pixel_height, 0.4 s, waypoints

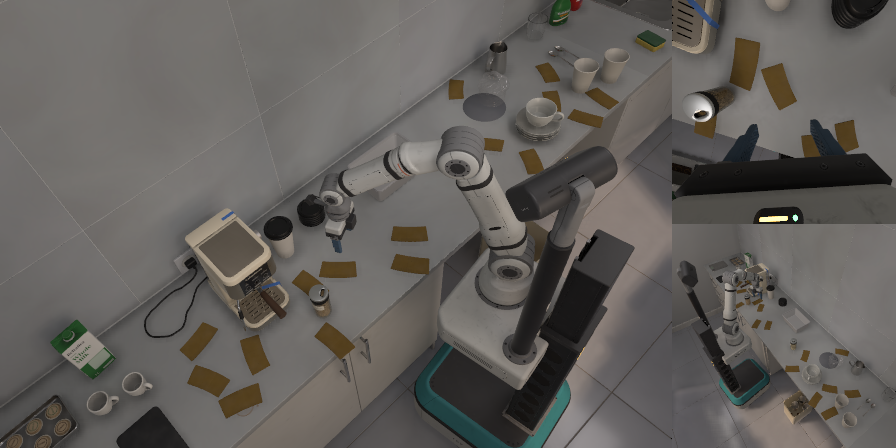R -121 1350 959, 1 100 0, 36 0 93, 74. Base. Camera 1534, -8 80 60, 99 11 0

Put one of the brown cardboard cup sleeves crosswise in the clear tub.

R336261049500465501500
